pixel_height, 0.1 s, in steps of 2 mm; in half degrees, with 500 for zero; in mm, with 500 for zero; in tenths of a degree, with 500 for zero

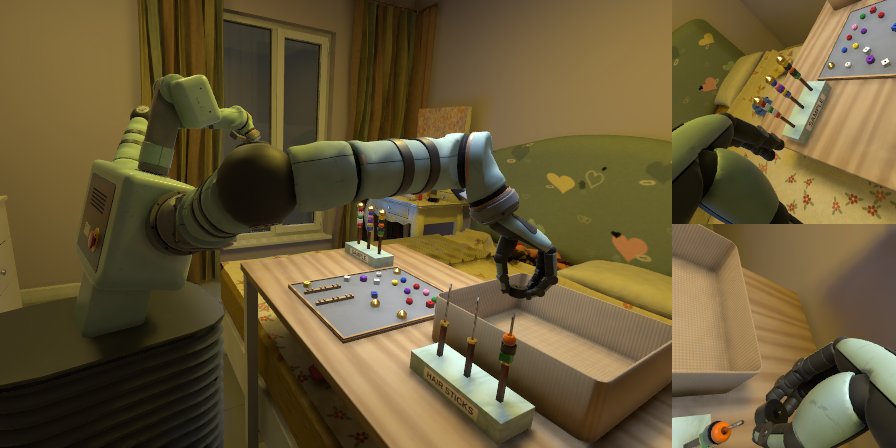R 277 199 485, -1 100 0, 96 1 -29, 16, tips 13 23 105, 18 51 105, 3 51 105. L -238 131 1264, 0 100 0, -100 0 -4, 81, tips 13 10 103, 18 -89 104, 3 -90 105. Base. Camera 1209, 1 23 97, 100 -5 0

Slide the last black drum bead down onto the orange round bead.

R518293500500500500485t501511497i499493498m500497499 L265172539 B500500500
